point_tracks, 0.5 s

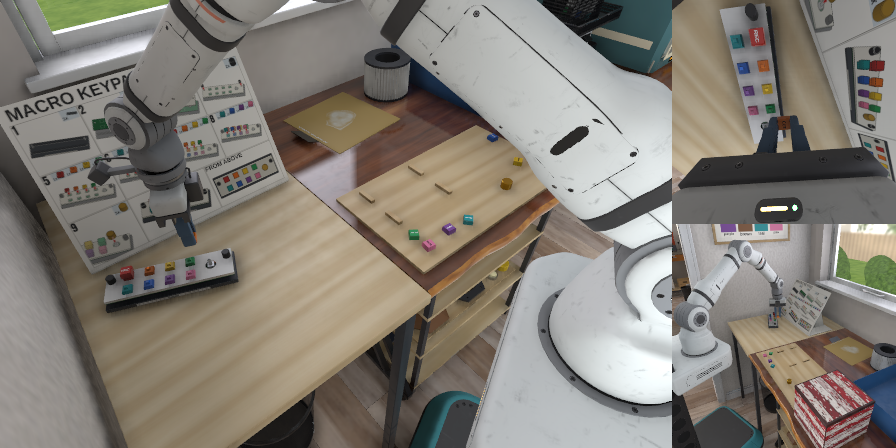R -252 17 719, 3 71 70, -25 -67 70, 17. Base. Camera 577, -4 -72 -70
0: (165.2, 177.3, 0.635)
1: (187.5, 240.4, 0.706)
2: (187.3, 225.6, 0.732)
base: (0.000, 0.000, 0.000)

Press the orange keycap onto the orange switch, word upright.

0: (113.2, 198.8, 0.612)
1: (141.8, 258.1, 0.689)
2: (142.4, 249.4, 0.703)
